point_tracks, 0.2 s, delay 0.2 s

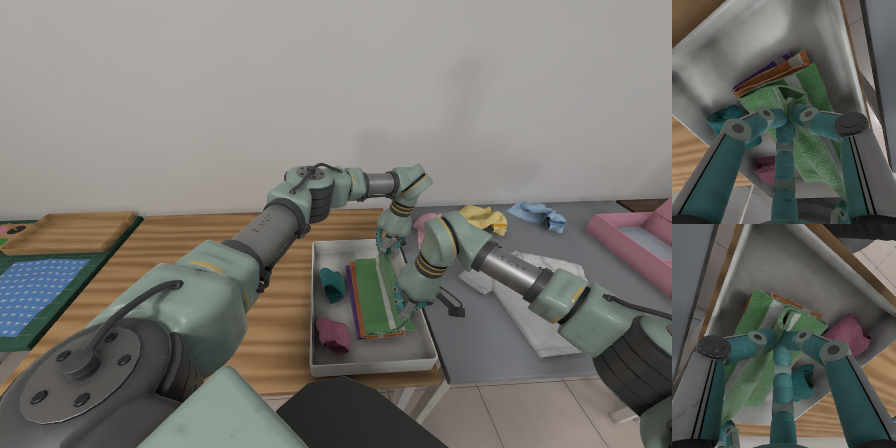R 160 204 603, -19 77 61, -98 -9 -18, 2, tips 0 -17 145, 6 2 145, -4 0 146. L 142 80 761, -19 77 61, 98 9 19, 2, tips 0 15 146, 4 -2 147, -6 -2 146. Base. Head 37 39. Camera 1441, 0 -77 -63
0: (421.6, 276.2, 0.530)
1: (406.0, 308.5, 0.605)
2: (397.5, 308.3, 0.601)
3: (0.000, -0.017, 0.145)
4: (0.006, 0.002, 0.145)
5: (-0.004, 0.000, 0.146)
10: (395.4, 218.4, 0.688)
11: (385.4, 249.6, 0.763)
12: (378.7, 249.1, 0.759)
13: (0.000, 0.015, 0.146)
14: (0.004, -0.002, 0.147)
15: (-0.006, -0.002, 0.146)
base: (0.000, 0.000, 0.000)
head: (0.650, 0.682)

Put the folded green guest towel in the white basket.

0: (422.2, 282.4, 0.542)
1: (410.0, 313.2, 0.619)
2: (398.8, 313.2, 0.614)
3: (0.000, -0.002, 0.138)
4: (-0.015, -0.008, 0.131)
5: (0.017, -0.010, 0.130)
10: (397.1, 223.5, 0.700)
11: (389.7, 253.8, 0.776)
12: (380.5, 253.4, 0.771)
13: (0.000, 0.000, 0.138)
14: (-0.018, 0.010, 0.130)
15: (0.015, 0.009, 0.130)
head: (0.649, 0.682)
